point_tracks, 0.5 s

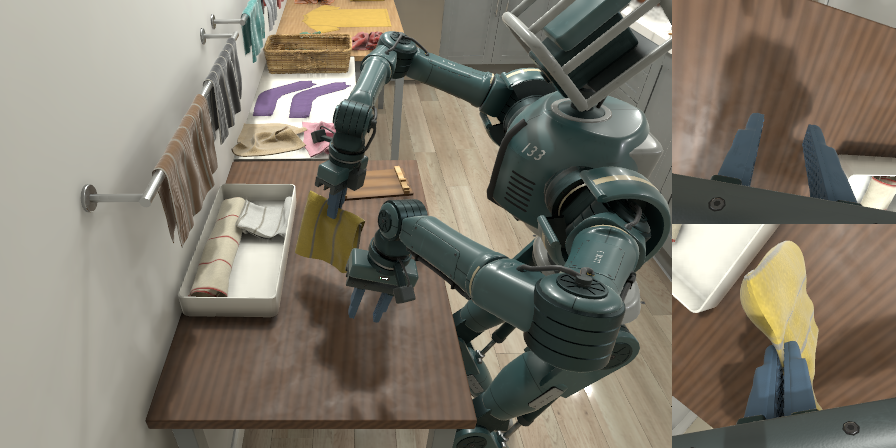R -4 -27 1050, -17 80 58, 58 -39 71, 3. L 52 155 894, -24 78 58, -97 -19 -15, 34. Base. Camera 819, -2 -80 -61
0: (343.7, 159.6, 0.980)
1: (329.9, 212.0, 1.042)
2: (336.5, 207.8, 1.058)
10: (384.7, 261.1, 0.824)
11: (349.5, 308.3, 0.890)
12: (379.0, 313.5, 0.898)
base: (0.000, 0.000, 0.000)

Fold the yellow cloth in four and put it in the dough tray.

0: (329.3, 154.3, 0.977)
1: (309.2, 204.1, 1.040)
2: (317.2, 202.8, 1.052)
10: (384.5, 261.4, 0.824)
11: (349.4, 308.6, 0.890)
12: (378.8, 313.8, 0.897)
